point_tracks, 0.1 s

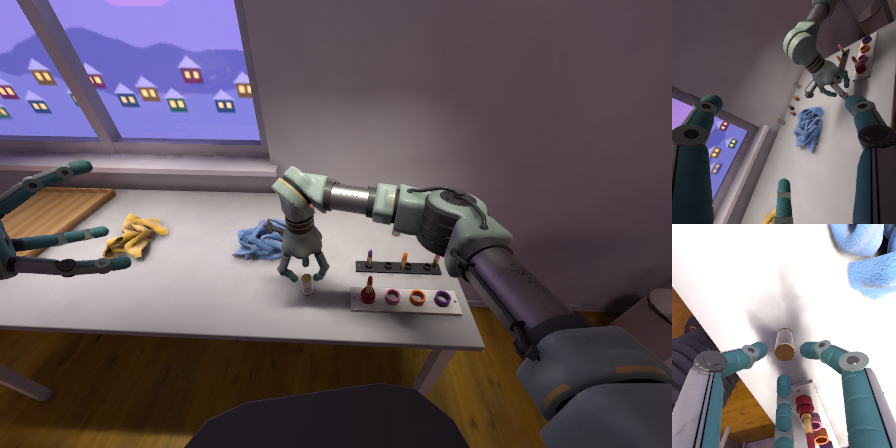R -77 120 642, 0 78 63, 82 -36 44, 43, tips 0 -29 147, 25 15 146, -26 15 147. L -358 -3 386, 66 -28 70, 63 71 -31, 142, tips 0 82 147, 71 -41 147, -71 -41 147. Base. Camera 586, 0 -77 -64
0: (300.5, 235.1, 0.566)
1: (293.1, 276.3, 0.628)
2: (315.2, 265.3, 0.656)
3: (0.000, -0.029, 0.147)
4: (0.025, 0.015, 0.146)
5: (-0.026, 0.015, 0.147)
10: (-34.6, 248.6, 0.302)
11: (117.7, 261.7, 0.360)
12: (81.1, 185.6, 0.411)
13: (0.000, 0.082, 0.147)
14: (0.071, -0.041, 0.147)
15: (-0.071, -0.041, 0.147)
base: (0.000, 0.000, 0.000)

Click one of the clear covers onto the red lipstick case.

0: (301.2, 239.0, 0.575)
1: (293.9, 279.2, 0.637)
2: (315.5, 268.2, 0.665)
10: (-34.7, 248.6, 0.302)
11: (117.7, 261.7, 0.360)
12: (81.0, 185.5, 0.411)
